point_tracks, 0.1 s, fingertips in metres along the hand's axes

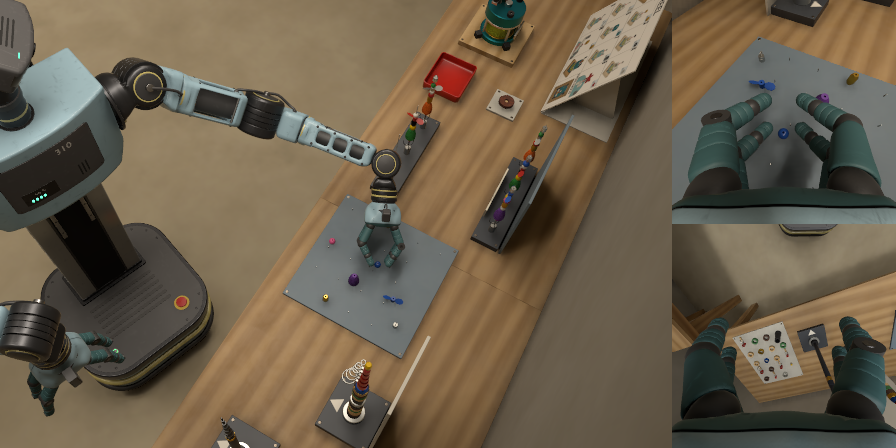R -423 248 1100, -5 46 88, 75 -57 34, 112, tips 19 -66 131, 19 66 131, -19 66 131, -19 -66 131. L 100 82 1545, -7 99 14, -100 -6 -2, 24, tips 19 20 132, 19 -20 131, -19 -21 131, -19 21 131. Base. Camera 2239, 5 -46 -88
0: (53.4, 352.5, 0.994)
1: (41.1, 400.4, 1.078)
2: (111.7, 348.5, 1.123)
3 thumb: (0.019, -0.066, 0.131)
4 index: (0.019, 0.066, 0.131)
5 middle: (-0.019, 0.066, 0.131)
6 ring: (-0.019, -0.066, 0.131)
10: (382.3, 206.7, 1.528)
11: (368.7, 257.8, 1.544)
12: (387.9, 259.0, 1.545)
13 thumb: (0.019, 0.020, 0.132)
14 index: (0.019, -0.020, 0.131)
15 middle: (-0.019, -0.021, 0.131)
16 ring: (-0.019, 0.021, 0.131)
base: (0.000, 0.000, 0.000)

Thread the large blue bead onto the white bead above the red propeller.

0: (53.4, 352.8, 0.994)
1: (41.2, 400.6, 1.078)
2: (111.8, 348.7, 1.123)
10: (382.2, 207.9, 1.532)
11: (368.8, 258.8, 1.548)
12: (388.0, 259.9, 1.549)
14 index: (0.019, -0.021, 0.131)
